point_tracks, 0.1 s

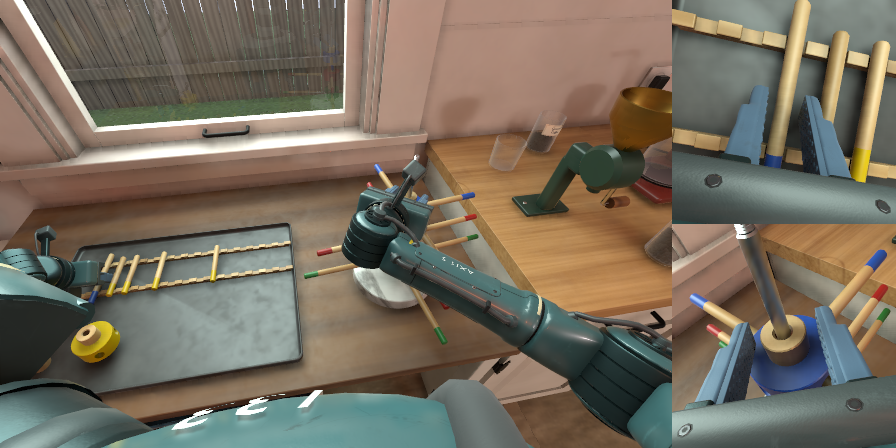R 135 -51 579, 44 -34 83, 88 34 -33, 46. L -545 127 714, -9 23 97, 99 -11 11, 25. Base. Head 21 45. Camera 619, 0 -71 -71
0: (388.2, 216.6, 0.479)
1: (390.7, 190.3, 0.590)
2: (424.8, 201.3, 0.568)
10: (57.4, 274.5, 0.597)
11: (108.6, 276.9, 0.716)
12: (87.7, 279.5, 0.711)
base: (0.000, 0.000, 0.000)
head: (0.364, 0.786)

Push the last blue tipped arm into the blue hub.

0: (388.2, 216.6, 0.479)
1: (390.6, 190.3, 0.590)
2: (424.7, 201.2, 0.568)
10: (58.4, 274.9, 0.598)
11: (109.1, 277.1, 0.717)
12: (88.3, 279.7, 0.712)
head: (0.361, 0.785)
